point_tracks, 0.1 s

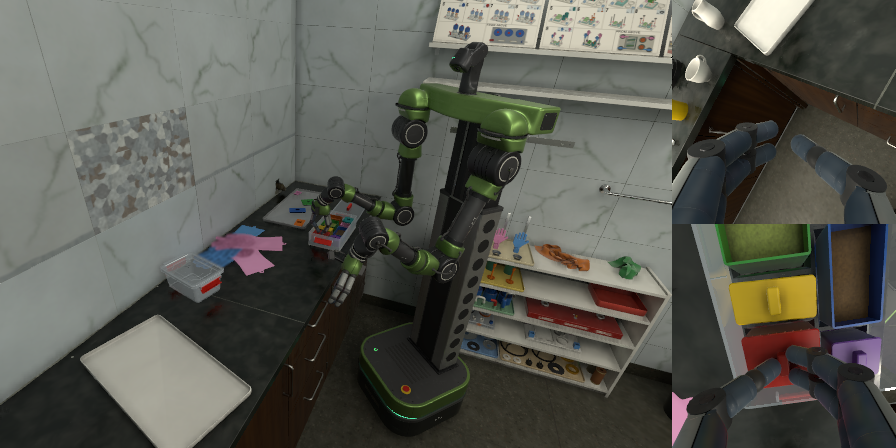R -71 29 1651, -2 89 46, 93 19 -32, 5, tips 0 -11 145, 12 10 147, -12 11 146. L -5 227 1073, -46 88 -13, -16 6 98, 12, tips 0 15 145, 12 -14 147, -12 -14 146. Base. Camera 866, 6 -88 -46
0: (319.7, 205.7, 1.596)
1: (317.3, 228.7, 1.655)
2: (322.2, 229.8, 1.647)
3: (0.000, -0.011, 0.145)
4: (0.012, 0.010, 0.147)
5: (-0.012, 0.011, 0.146)
10: (351.5, 262.9, 1.089)
11: (332.5, 297.6, 1.089)
12: (334.2, 299.2, 1.058)
13: (0.000, 0.015, 0.145)
14: (0.012, -0.014, 0.147)
15: (-0.012, -0.014, 0.146)
base: (0.000, 0.000, 0.000)

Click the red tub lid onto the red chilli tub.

0: (319.8, 207.2, 1.599)
1: (317.8, 230.2, 1.658)
2: (321.7, 231.1, 1.651)
3: (0.000, -0.002, 0.141)
4: (0.012, 0.001, 0.143)
5: (-0.012, 0.004, 0.143)
10: (351.6, 263.0, 1.089)
11: (332.6, 297.7, 1.089)
12: (334.3, 299.3, 1.057)
13: (0.000, 0.016, 0.145)
